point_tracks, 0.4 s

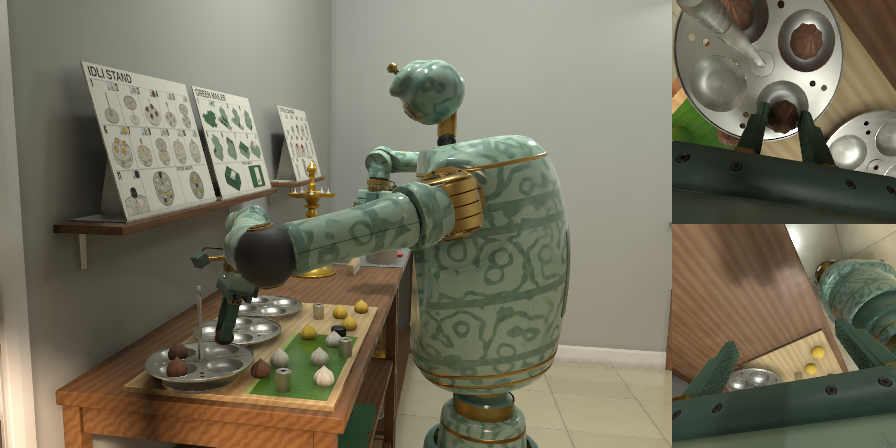R 111 24 1697, -10 100 -2, 89 8 -46, 110. L -219 209 1127, -24 97 3, -38 -12 92, 34. Base. Camera 448, 1 -99 -14
0: (376.8, 190.4, 1.699)
1: (352.9, 229.2, 1.726)
2: (393.5, 233.0, 1.667)
10: (237.5, 270.7, 1.123)
11: (220.2, 326.3, 1.151)
12: (225.7, 334.4, 1.102)
base: (0.000, 0.000, 0.000)

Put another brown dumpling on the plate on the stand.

10: (235.4, 278.7, 1.122)
11: (218.2, 334.1, 1.150)
12: (223.5, 342.6, 1.101)
